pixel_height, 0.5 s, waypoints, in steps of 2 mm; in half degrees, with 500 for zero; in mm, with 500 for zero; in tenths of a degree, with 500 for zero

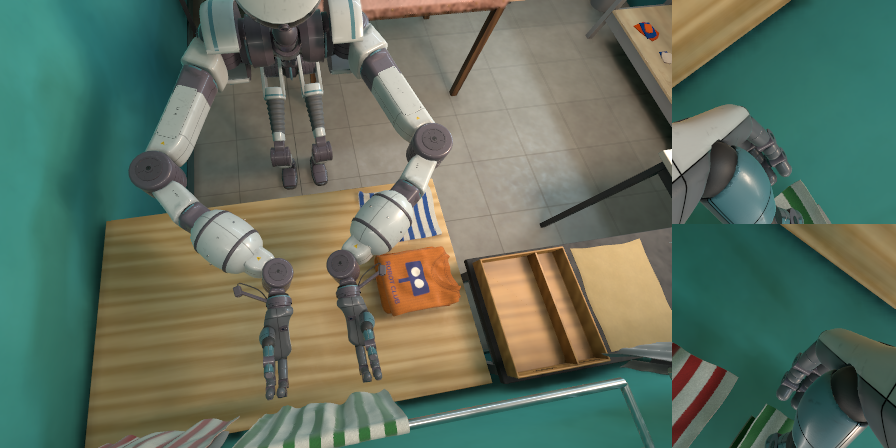R -117 738 -102, 11 -71 -70, 10 71 -70, 40, tips 21 28 153, 30 88 154, 6 88 155. L 106 744 -68, 11 -71 -69, -12 -70 70, 40, tips 21 -28 154, 30 -88 155, 6 -89 154. Base. Camera 1814, 3 94 33, 100 -3 0

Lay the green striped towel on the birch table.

R270408552500500500501t500500500 L378387549500500500501t500500500 B500500500
